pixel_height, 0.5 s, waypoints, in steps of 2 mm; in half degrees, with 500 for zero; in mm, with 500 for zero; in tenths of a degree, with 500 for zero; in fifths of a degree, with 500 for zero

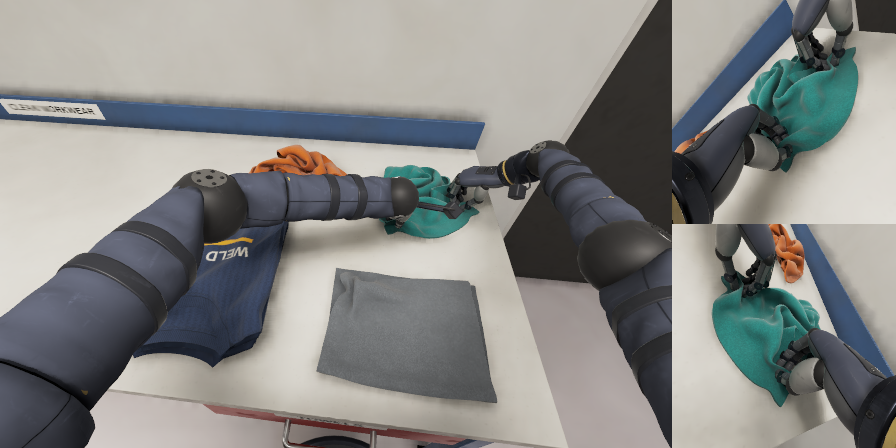R 320 566 560, -4 100 3, -81 -5 59, 2, tips 15 41 123, 21 58 125, 4 58 124, -13 55 122, -28 56 109. L 154 566 504, 1 100 6, -27 6 -96, 3, tips 16 -43 122, 20 -60 125, 4 -61 124, -12 -56 122, -28 -58 109. Base. Head 6 49. Camera 1382, 0 75 66, 100 0 0

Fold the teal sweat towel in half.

R462201417499501500498t502517493i500490496m500495498r500499500l500500500 L398217416499500501497t501486494i500512496m500504499r500500500l500499500 B500500500 E500500
